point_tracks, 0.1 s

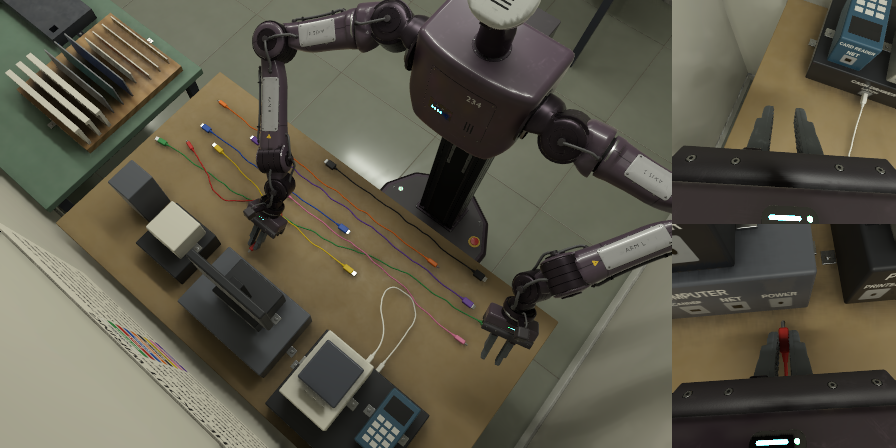R -230 55 1515, -40 73 55, -77 -60 24, 11. L 355 301 1221, -27 82 50, -91 -39 16, 23. Base. Camera 1475, -1 -36 -93
0: (267.8, 210.6, 1.449)
1: (257.7, 245.6, 1.511)
2: (249.7, 239.0, 1.519)
10: (513.9, 316.4, 1.160)
11: (482.0, 351.0, 1.224)
12: (499.9, 359.1, 1.218)
base: (0.000, 0.000, 0.000)

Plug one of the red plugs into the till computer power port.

0: (265.7, 214.2, 1.455)
1: (254.4, 247.7, 1.519)
2: (249.2, 243.5, 1.524)
10: (513.9, 316.3, 1.160)
11: (482.0, 350.9, 1.224)
12: (499.9, 359.0, 1.218)
